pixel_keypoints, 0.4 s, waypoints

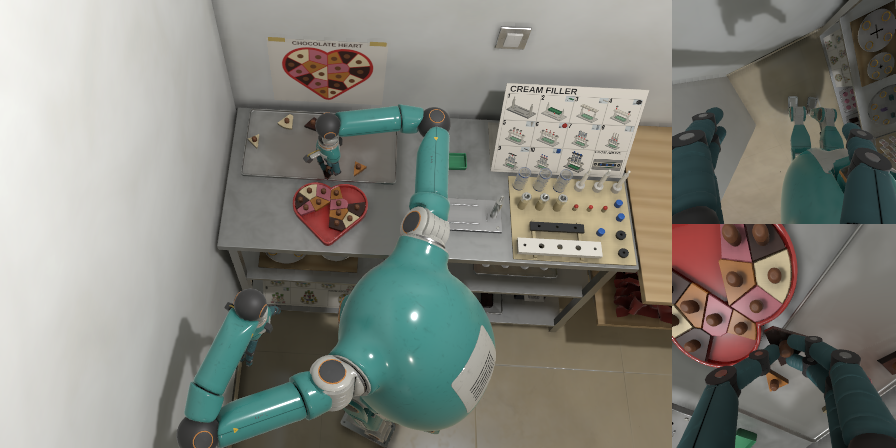R -22 -175 2068, 0 42 91, -57 -75 35, 6, tips 0 -13 145, 12 12 146, -12 9 146. L -189 281 1685, 0 44 90, 50 -78 38, 126, tips 0 75 145, 12 -74 147, -12 -74 147. Base. Camera 2661, 0 -44 -90

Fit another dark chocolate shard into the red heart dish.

R510407491511439492508433490t500509497i500493497m500494498 L420642500440628500409700500 B500500500
